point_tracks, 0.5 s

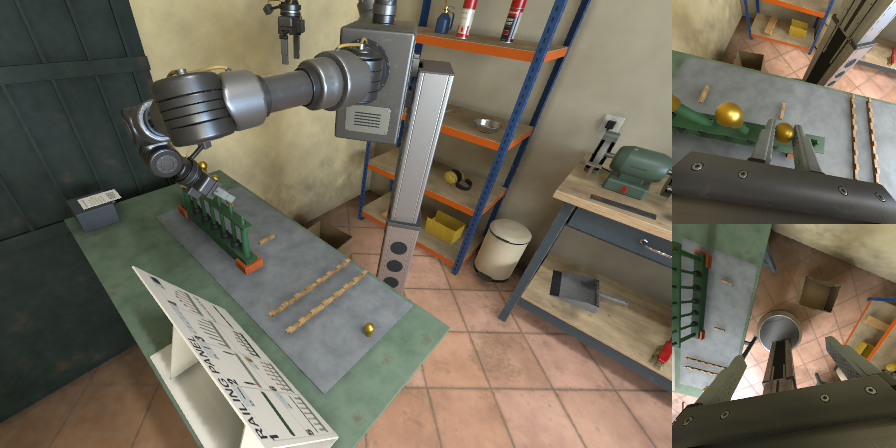R -154 -573 1098, -6 80 60, 21 -57 79, 110. L -304 -79 886, 41 34 85, 72 45 -53, 24. Base. Camera 710, 6 -80 -60
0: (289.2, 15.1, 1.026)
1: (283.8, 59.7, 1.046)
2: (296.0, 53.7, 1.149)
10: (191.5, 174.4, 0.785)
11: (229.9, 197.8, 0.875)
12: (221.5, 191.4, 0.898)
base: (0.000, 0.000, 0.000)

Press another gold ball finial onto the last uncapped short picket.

0: (289.0, 15.2, 1.026)
1: (283.6, 59.8, 1.046)
2: (295.8, 53.8, 1.149)
10: (190.1, 168.0, 0.775)
11: (226.9, 190.7, 0.871)
12: (223.0, 187.8, 0.881)
